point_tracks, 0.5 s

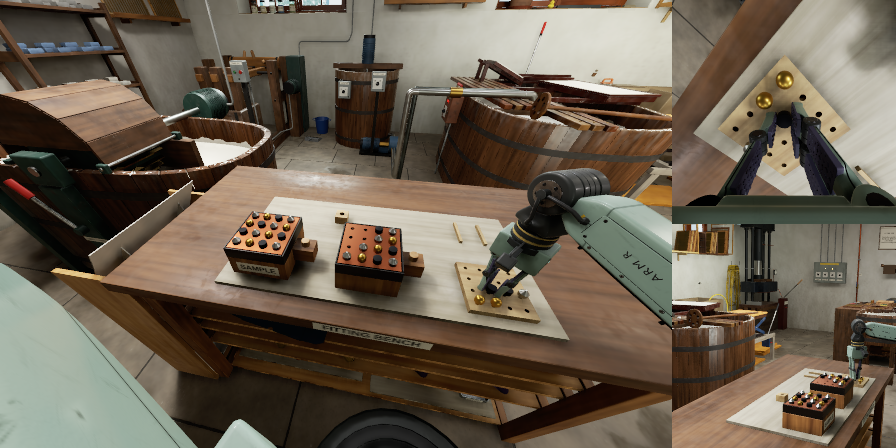R 357 139 506, 0 77 64, -57 -53 63, 18. Base. Camera 485, 0 -77 -64
0: (521.6, 247.2, 0.429)
1: (502.0, 290.4, 0.494)
2: (484.9, 278.6, 0.518)
base: (0.000, 0.000, 0.000)

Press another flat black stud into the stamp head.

0: (526.0, 241.1, 0.418)
1: (501.1, 283.2, 0.489)
2: (491.8, 276.9, 0.501)
